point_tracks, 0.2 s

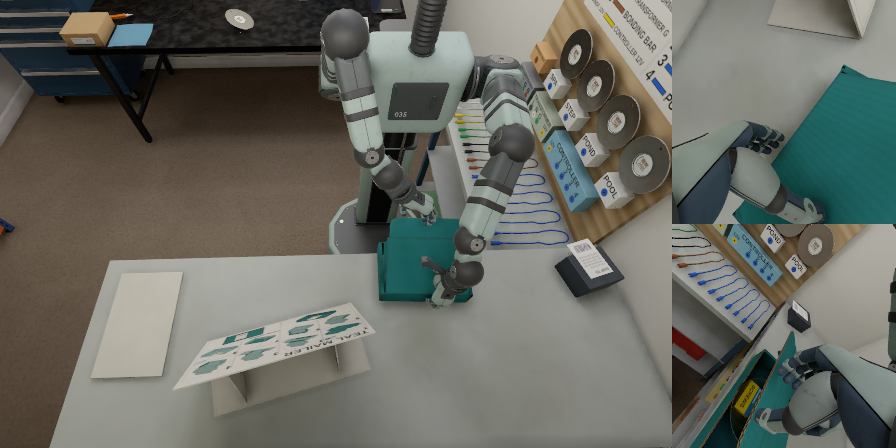R 213 -25 932, -1 48 88, 99 13 -6, 44, tips 13 11 104, 18 67 105, 4 67 105, -10 68 102. L 271 169 971, 0 -18 98, 12 -98 -18, 81, tips 13 7 103, 18 -89 104, 3 -90 105, -11 -90 102. Base. Camera 1874, 0 -50 -86
0: (424.6, 188.5, 0.827)
1: (402.2, 212.2, 0.934)
2: (426.0, 215.3, 0.930)
3: (0.013, 0.011, 0.104)
4: (0.018, 0.067, 0.105)
5: (0.004, 0.067, 0.105)
6: (-0.010, 0.068, 0.102)
10: (445.1, 300.2, 0.853)
11: (434.7, 266.0, 0.962)
12: (428.6, 300.0, 0.980)
13: (0.013, 0.007, 0.103)
14: (0.018, -0.089, 0.104)
15: (0.003, -0.090, 0.105)
16: (-0.011, -0.090, 0.102)
base: (0.000, 0.000, 0.000)

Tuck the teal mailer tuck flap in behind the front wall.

0: (431.6, 194.6, 0.852)
1: (409.2, 218.3, 0.957)
2: (432.2, 220.6, 0.955)
3: (0.013, 0.012, 0.104)
5: (0.003, 0.067, 0.105)
6: (-0.011, 0.067, 0.102)
10: (444.8, 299.8, 0.854)
11: (434.4, 265.9, 0.964)
12: (428.4, 299.9, 0.981)
13: (0.015, 0.005, 0.103)
14: (0.018, -0.088, 0.104)
15: (0.003, -0.089, 0.105)
